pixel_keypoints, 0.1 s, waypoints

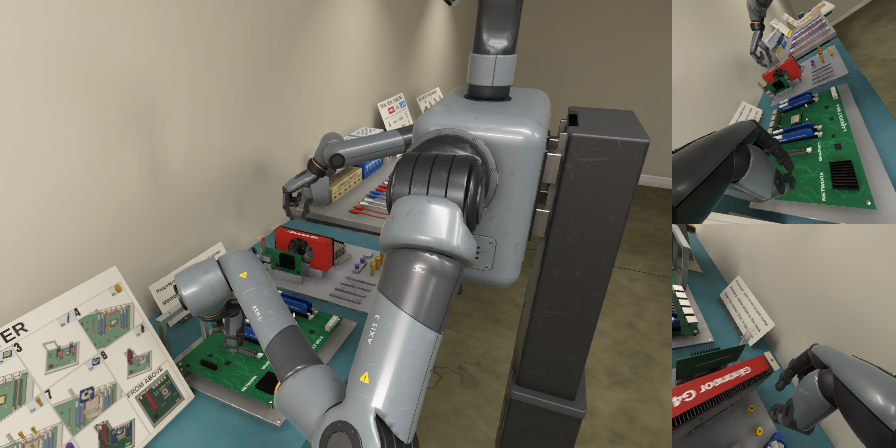R -112 -29 1361, 0 91 43, -100 0 1, 8, tips 17 29 124, 25 63 125, 6 44 75, -13 41 67. L -193 226 892, 0 90 43, 6 43 -90, 0, tips 17 -36 124, 24 -56 125, 6 -44 75, -13 -40 67. Base. Camera 702, 0 -90 -43

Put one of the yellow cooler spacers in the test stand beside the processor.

R463428525471486524458485525t500499500i500502500m500501500r500500500 L392597500398681500399671500t500500500i500499501m500500500r500500499 B500500500
